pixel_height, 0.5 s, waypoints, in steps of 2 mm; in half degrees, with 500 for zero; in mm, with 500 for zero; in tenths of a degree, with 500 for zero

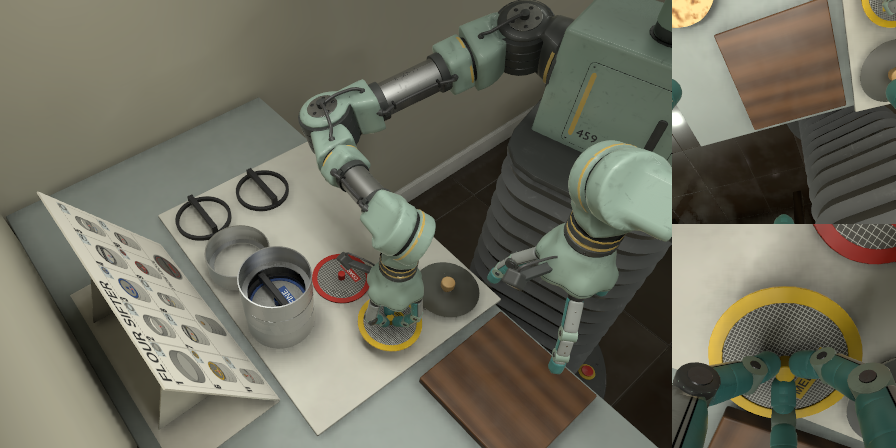R 100 878 514, 0 100 0, 82 0 57, 8, tips 0 -11 146, 11 6 146, -11 6 146. L 289 655 400, 0 100 0, -79 0 62, 142, tips 0 82 147, 71 -41 147, -71 -41 147. Base. Camera 1795, 0 77 64, 100 -1 0

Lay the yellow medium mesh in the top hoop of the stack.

R361276515500500500492t500512494i485492491m515491491 L550306570500500500500 B500500500
